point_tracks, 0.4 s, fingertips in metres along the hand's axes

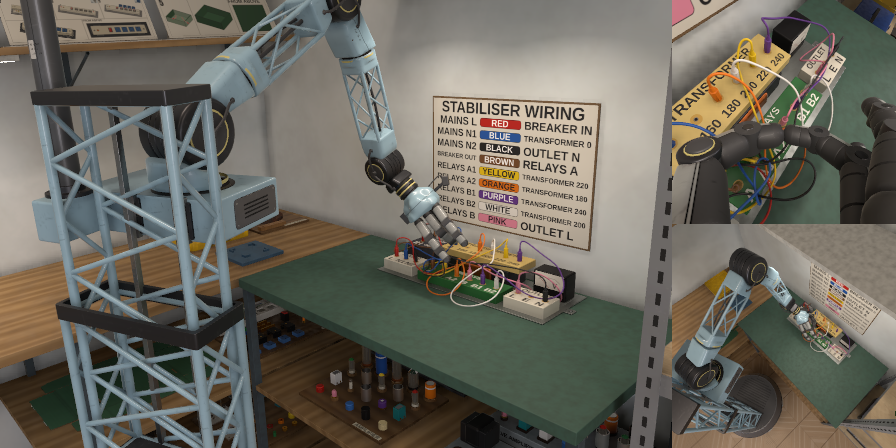R 319 46 1640, 68 73 -9, -29 15 -95, 0, tips 0 -12 157, 30 95 176, 0 9 160, -30 95 176. Camera 1505, -5 -96 -29
0: (424.1, 207.4, 1.650)
1: (455.9, 239.6, 1.649)
2: (455.1, 241.0, 1.630)
3 thumb: (0.000, -0.012, 0.157)
4 index: (0.030, 0.095, 0.176)
5 middle: (0.000, 0.009, 0.160)
6 ring: (-0.030, 0.095, 0.176)

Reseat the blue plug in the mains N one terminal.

0: (425.8, 219.6, 1.656)
1: (457.5, 251.6, 1.655)
2: (456.8, 253.1, 1.636)
3 thumb: (0.000, -0.011, 0.157)
4 index: (0.030, 0.108, 0.169)
5 middle: (0.000, 0.008, 0.159)
6 ring: (-0.030, 0.108, 0.169)
